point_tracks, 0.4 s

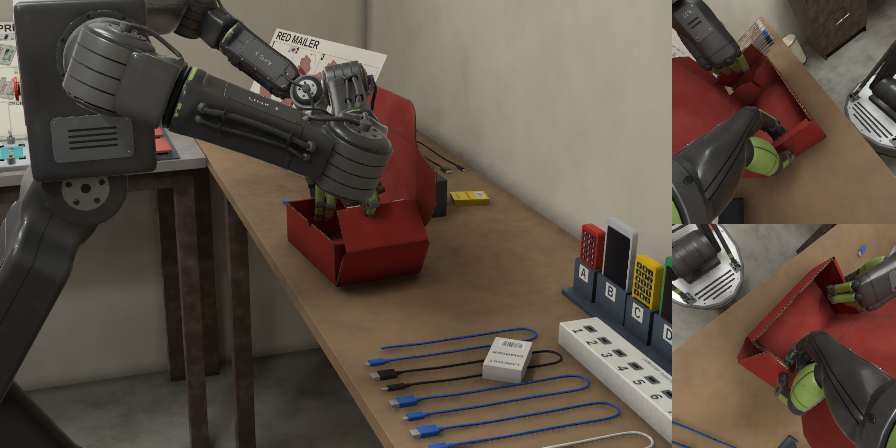R 57 -6 1621, 44 88 -16, -29 31 91, 0, tips 18 36 106, 20 50 108, 6 45 63, -10 43 56, -22 41 51. L -28 -18 1842, 0 94 35, -33 -33 88, 3, tips 17 -37 123, 23 -56 123, 8 -55 122, -10 -43 56, -22 -42 51. Base. Camera 1471, -1 -94 -35
0: (337.3, 154.0, 1.639)
1: (372.3, 217.6, 1.612)
2: (368.3, 221.5, 1.630)
3: (0.018, 0.036, 0.106)
4: (0.020, 0.050, 0.108)
5: (0.006, 0.045, 0.063)
6: (-0.010, 0.043, 0.056)
7: (-0.022, 0.041, 0.051)
10: (319.4, 149.9, 1.799)
11: (317.7, 211.3, 1.852)
12: (321.8, 215.4, 1.831)
13: (0.017, -0.037, 0.123)
14: (0.023, -0.056, 0.123)
15: (0.008, -0.055, 0.122)
16: (-0.010, -0.043, 0.056)
17: (-0.022, -0.042, 0.051)
base: (0.000, 0.000, 0.000)

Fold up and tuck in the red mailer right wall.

0: (352.5, 159.8, 1.581)
1: (381.0, 231.4, 1.586)
2: (376.1, 231.4, 1.604)
3: (0.021, 0.058, 0.091)
4: (0.024, 0.029, 0.087)
6: (-0.010, 0.042, 0.056)
7: (-0.021, 0.041, 0.052)
10: (318.7, 152.7, 1.801)
11: (317.0, 214.1, 1.852)
12: (320.5, 217.8, 1.835)
13: (0.019, -0.073, 0.105)
14: (0.021, -0.043, 0.117)
15: (0.005, -0.038, 0.111)
17: (-0.022, -0.041, 0.052)
